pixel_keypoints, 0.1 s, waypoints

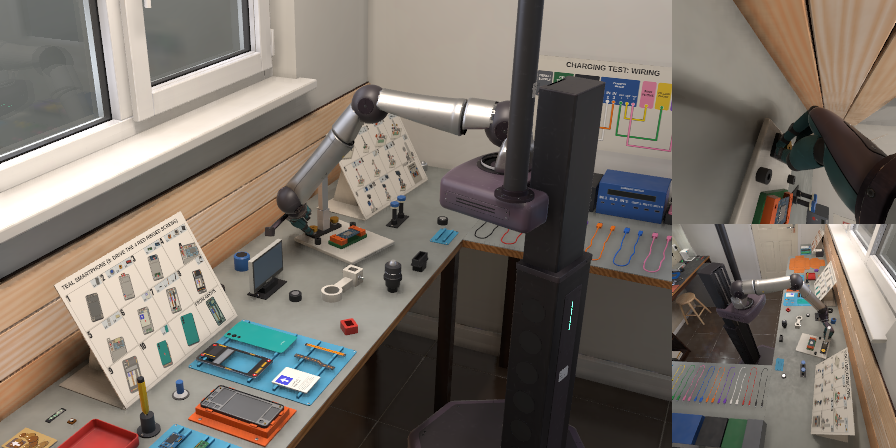R -81 22 2386, 55 56 62, -53 -35 78, 0, tips 14 42 123, 18 52 125, 7 44 68, -10 41 60, -22 41 55. Base. Camera 1053, -1 -91 -42

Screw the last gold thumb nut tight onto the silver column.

R449472499475508498471504501t501484501i498515500m500500506r500499505l500500503 B500500499
